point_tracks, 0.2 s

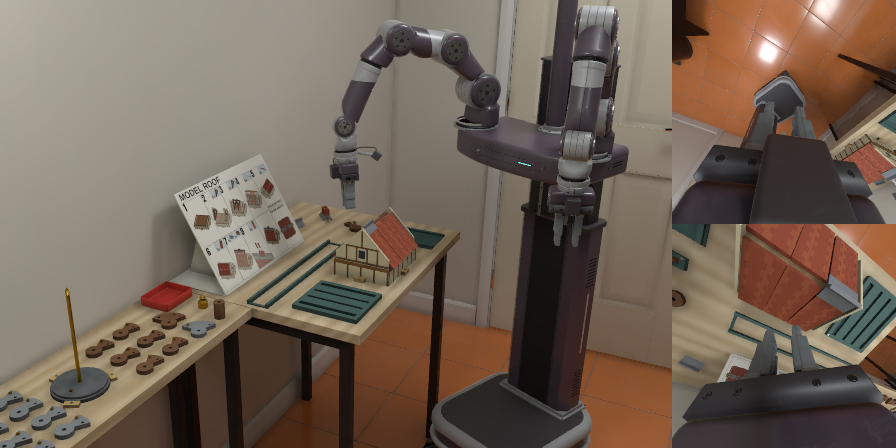R 37 -60 2200, 7 96 28, 21 26 -94, 24. L 526 35 1765, 1 92 40, -99 -5 14, 28. Base. Camera 948, 0 -93 -37
0: (345.1, 160.8, 2.166)
1: (346.2, 200.2, 2.221)
2: (349.6, 203.9, 2.179)
10: (571.1, 189.4, 1.717)
11: (554.2, 237.8, 1.769)
12: (576.0, 239.0, 1.762)
base: (0.000, 0.000, 0.000)

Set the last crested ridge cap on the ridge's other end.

0: (338.4, 160.4, 2.203)
1: (341.7, 199.7, 2.254)
2: (340.6, 203.0, 2.212)
10: (571.0, 189.4, 1.717)
11: (554.2, 237.8, 1.769)
12: (576.0, 239.0, 1.762)
